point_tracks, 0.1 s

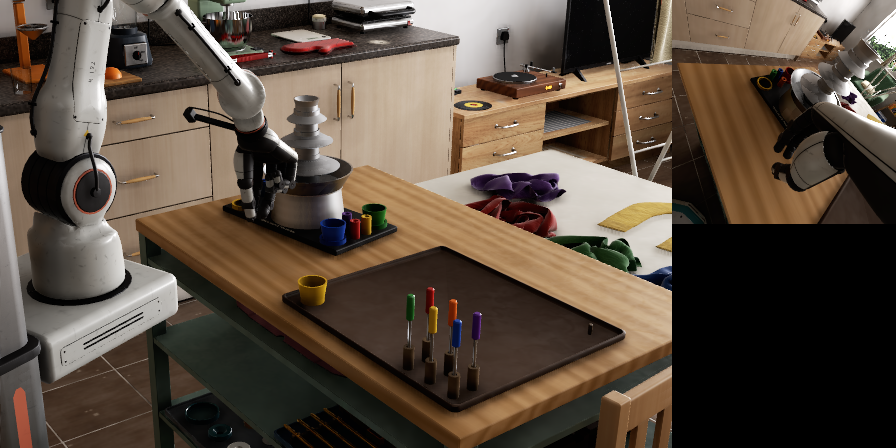R -168 -29 2013, -6 96 26, 33 -22 92, 17, tips 21 48 176, 34 86 178, 9 85 177, -14 57 93, -30 56 84. Base. Camera 1703, 0 -93 -37
0: (255.9, 152.0, 1.983)
1: (250.1, 210.9, 1.997)
2: (257.3, 207.2, 2.030)
3: (0.021, 0.048, 0.176)
4: (0.034, 0.086, 0.178)
5: (0.009, 0.085, 0.177)
6: (-0.014, 0.057, 0.093)
7: (-0.030, 0.056, 0.084)
base: (0.000, 0.000, 0.000)

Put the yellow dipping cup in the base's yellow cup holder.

0: (269.1, 160.2, 1.942)
1: (264.2, 220.4, 1.954)
2: (270.5, 216.5, 1.988)
3: (0.021, 0.047, 0.176)
6: (-0.014, 0.057, 0.094)
